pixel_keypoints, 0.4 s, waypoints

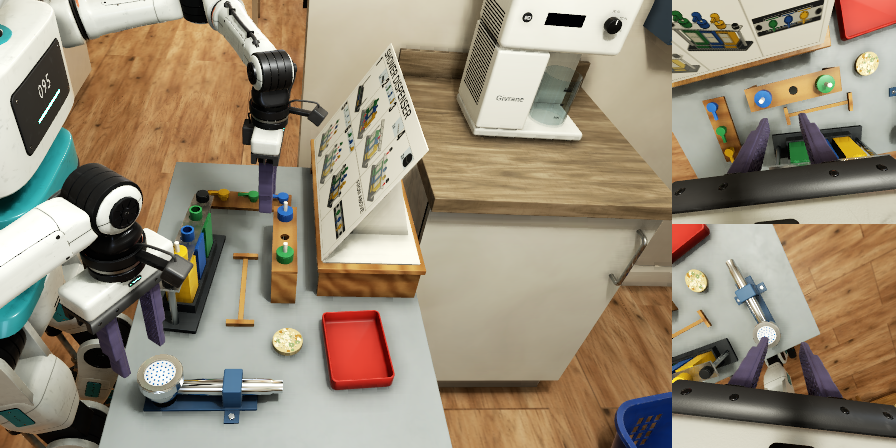R -264 169 722, -10 75 65, -52 52 -68, 50. L -132 -52 1036, -11 75 65, -2 65 -76, 48. Base. Camera 1638, 10 -75 -65

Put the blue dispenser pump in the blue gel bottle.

R289597500323661500282714500 L452374535450467534449436531 B500500500
